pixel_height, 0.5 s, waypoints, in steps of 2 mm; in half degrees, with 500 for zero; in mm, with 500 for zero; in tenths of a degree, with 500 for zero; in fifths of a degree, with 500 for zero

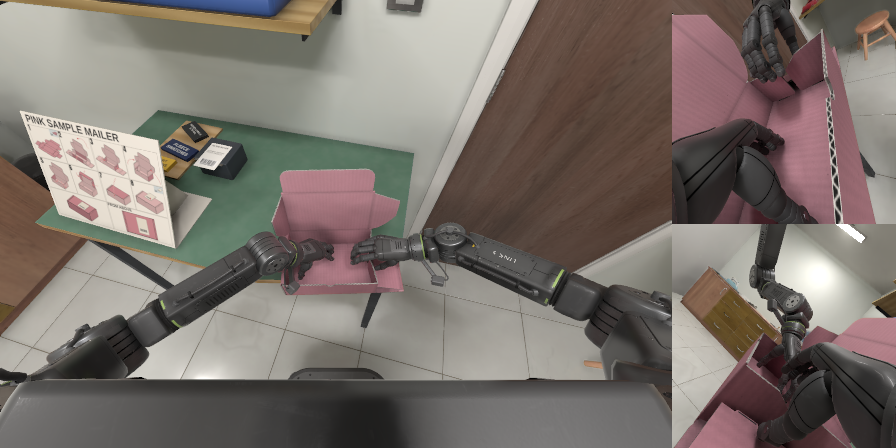R 78 598 279, -54 84 2, -84 -54 2, 63, tips 12 4 105, 17 79 106, 4 79 105, -10 79 102, -23 79 90. L -52 647 296, 2 100 2, -81 3 -59, 81, tips 12 12 103, 18 -87 105, 3 -89 104, -11 -90 102, -24 -88 86. Base. Head 0 56. Camera 1438, 0 83 56, 100 0 0

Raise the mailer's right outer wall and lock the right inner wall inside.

R386258434500496511504t501496500i500500500m500501500r500500500l500501499 L315267390498500501500t500497501i500499500m500500502r500501500l500500500 B500500500
